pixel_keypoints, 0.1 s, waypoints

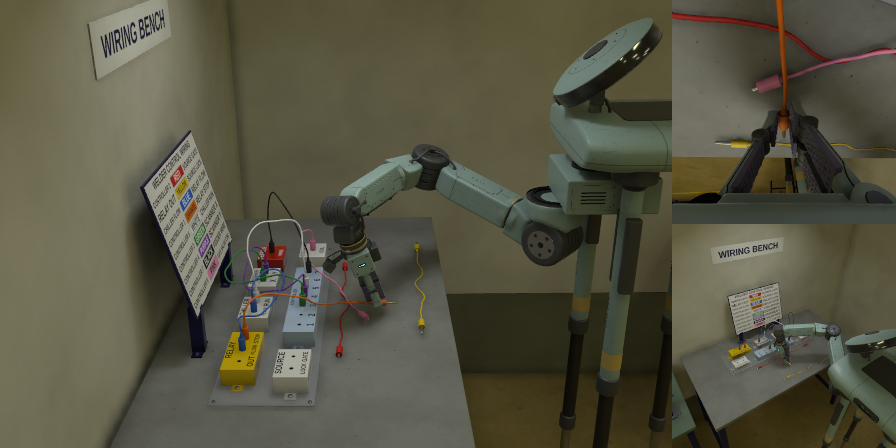R 92 172 1798, 33 82 47, -14 -45 88, 14. Base. Camera 877, -3 -93 -37

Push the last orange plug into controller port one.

R540509481544581483543575476 B500500500
